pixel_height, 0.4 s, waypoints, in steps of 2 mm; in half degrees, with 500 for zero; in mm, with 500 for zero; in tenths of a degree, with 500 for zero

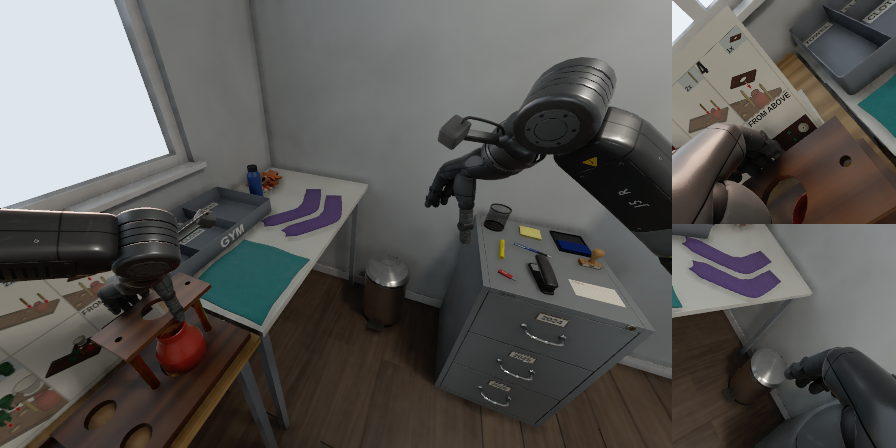R 201 236 379, 0 100 0, -14 0 99, 96, tips 15 -12 123, 21 106 124, 4 106 125, -13 107 122, -28 104 102. L -327 394 306, 0 100 0, 92 0 -40, 84, tips 15 3 124, 21 -97 126, 4 -97 125, -12 -97 121, -28 -94 107. Base. Camera 1350, 1 55 83, 100 -1 0

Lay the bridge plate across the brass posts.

R446216557500500500500 L161309473500501500485t499472500i500517501m500508500r500504500l500501500 B500500499
